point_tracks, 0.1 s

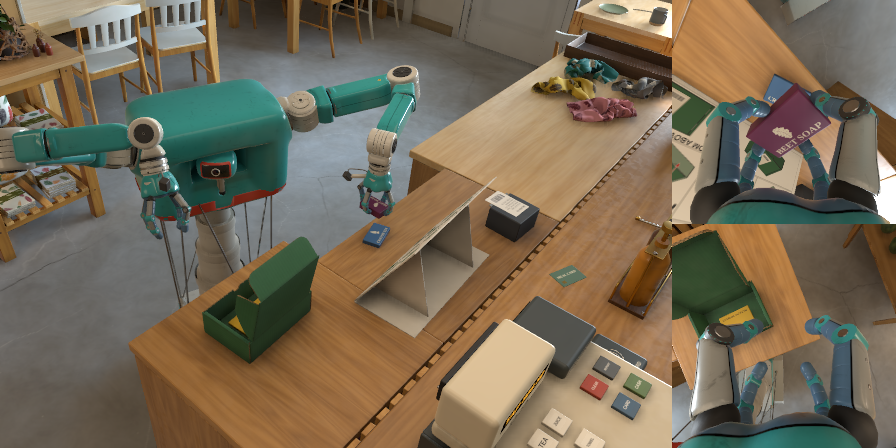R -369 11 1329, 18 96 21, -93 10 36, 63, tips 0 -38 123, 38 0 123, 0 38 123, -38 0 123. L 114 -52 1738, -4 77 63, -74 -44 50, 70, tips 0 45 123, 29 0 121, 0 -38 123, -31 0 122. Base. Camera 1973, 5 -78 -63
0: (155.5, 174.8, 1.304)
1: (184.2, 226.1, 1.314)
2: (153.3, 229.5, 1.344)
3: (0.000, -0.038, 0.123)
4: (0.038, 0.000, 0.123)
5: (0.000, 0.038, 0.123)
6: (-0.038, 0.000, 0.123)
10: (378.0, 170.9, 1.662)
11: (362.6, 198.6, 1.761)
12: (386.7, 212.0, 1.716)
13: (0.000, 0.045, 0.123)
14: (0.029, 0.000, 0.121)
15: (0.000, -0.038, 0.123)
16: (-0.031, 0.000, 0.122)
base: (0.000, 0.000, 0.000)

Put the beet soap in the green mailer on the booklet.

0: (155.5, 174.6, 1.304)
1: (184.3, 225.8, 1.314)
2: (153.2, 229.3, 1.344)
4: (0.039, 0.000, 0.123)
10: (359.9, 175.0, 1.616)
11: (346.6, 204.5, 1.709)
12: (367.2, 215.9, 1.673)
13: (0.000, 0.033, 0.121)
14: (0.023, 0.000, 0.119)
15: (0.000, -0.023, 0.119)
16: (-0.024, 0.000, 0.119)
